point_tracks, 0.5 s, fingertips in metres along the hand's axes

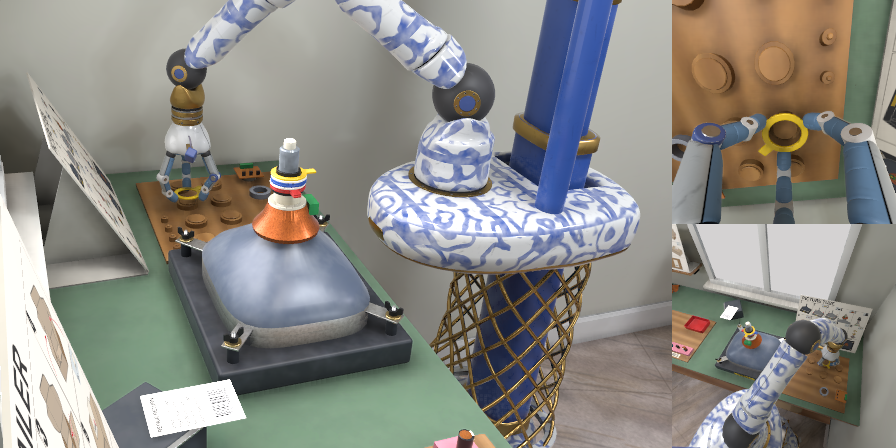R -297 -66 1556, -8 89 46, -96 -19 22, 48, tips 0 -31 146, 28 16 146, -28 16 146. Base. Camera 711, 8 -89 -46
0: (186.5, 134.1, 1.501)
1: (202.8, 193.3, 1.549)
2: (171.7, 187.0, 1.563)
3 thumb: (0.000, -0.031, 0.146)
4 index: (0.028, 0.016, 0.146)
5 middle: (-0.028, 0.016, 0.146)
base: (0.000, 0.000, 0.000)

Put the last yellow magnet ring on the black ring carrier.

0: (196.1, 105.3, 1.410)
1: (208.4, 169.2, 1.456)
2: (184.3, 162.9, 1.473)
3 thumb: (0.000, -0.027, 0.145)
4 index: (0.023, 0.013, 0.145)
5 middle: (-0.023, 0.013, 0.145)
